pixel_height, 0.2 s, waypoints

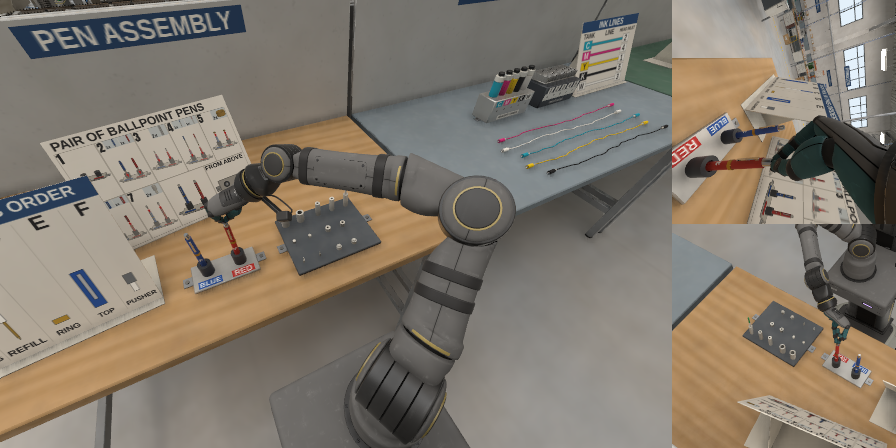R -243 451 421, -33 88 34, -89 -17 -43, 0, tips 12 34 104, 15 43 106, 6 37 57. Base. Camera 613, 0 74 67, 100 0 0

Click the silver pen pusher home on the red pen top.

R222216170500500500501t501505499i501495498m500500500 B500500500
